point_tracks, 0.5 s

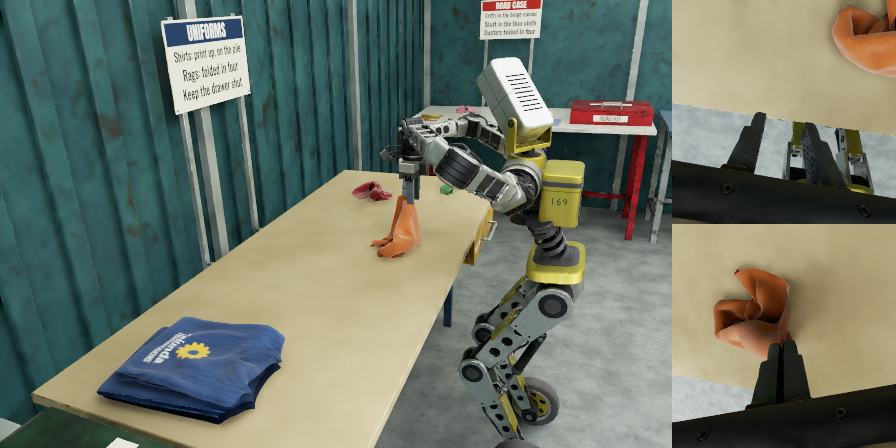R 253 -111 1963, -12 99 -2, 38 7 92, 3. L 231 -78 1612, 6 93 37, 46 -35 81, 36. Base. Camera 1620, -5 -93 -37
0: (408.2, 160.0, 1.966)
1: (403.5, 192.2, 1.953)
2: (405.1, 193.0, 1.974)
10: (412.1, 157.9, 1.567)
11: (415.4, 194.0, 1.635)
12: (409.0, 199.8, 1.589)
base: (0.000, 0.000, 0.000)

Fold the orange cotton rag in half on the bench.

0: (412.1, 167.8, 2.027)
1: (407.5, 199.1, 2.013)
2: (409.2, 199.8, 2.037)
10: (414.9, 155.1, 1.594)
11: (417.7, 190.8, 1.661)
12: (412.1, 196.5, 1.615)
